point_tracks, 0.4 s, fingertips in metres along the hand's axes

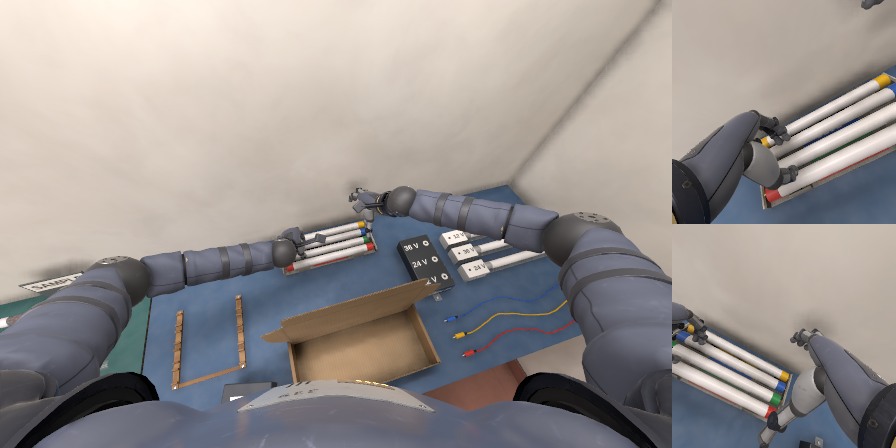R 75 -15 787, -20 61 77, -29 -79 54, 96, tips 15 -28 112, 21 123 112, 4 126 111, -13 126 108, -30 122 87. L -113 82 840, 19 50 85, 28 80 -53, 40, tips 14 -20 124, 24 -74 126, 6 -75 126, -10 -40 65, -21 -39 59. Base. Head 0 56. Camera 1593, 0 -57 -82
0: (370.2, 191.6, 0.695)
1: (365.0, 232.9, 0.756)
2: (352.4, 204.5, 0.819)
3 thumb: (0.015, -0.028, 0.112)
4 index: (0.021, 0.123, 0.112)
5 middle: (0.004, 0.126, 0.111)
6 ring: (-0.013, 0.126, 0.108)
7 little: (-0.030, 0.122, 0.087)
10: (289.5, 230.4, 0.738)
11: (303.5, 254.8, 0.824)
12: (299.9, 239.9, 0.856)
13 thumb: (0.014, -0.020, 0.124)
14 index: (0.024, -0.074, 0.126)
15 middle: (0.006, -0.075, 0.126)
16 ring: (-0.010, -0.040, 0.065)
17 little: (-0.021, -0.039, 0.059)
base: (0.000, 0.000, 0.000)
head: (0.001, 0.970)

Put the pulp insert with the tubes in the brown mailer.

0: (363.9, 208.7, 0.772)
1: (359.7, 245.5, 0.830)
2: (349.0, 219.0, 0.896)
3 thumb: (0.015, -0.032, 0.111)
4 index: (0.021, 0.125, 0.112)
5 middle: (0.004, 0.125, 0.113)
7 little: (-0.029, 0.121, 0.088)
10: (284.8, 229.5, 0.744)
11: (299.6, 255.0, 0.826)
12: (296.3, 240.5, 0.860)
13 thumb: (0.015, -0.019, 0.124)
14 index: (0.024, -0.073, 0.126)
head: (0.001, 0.968)
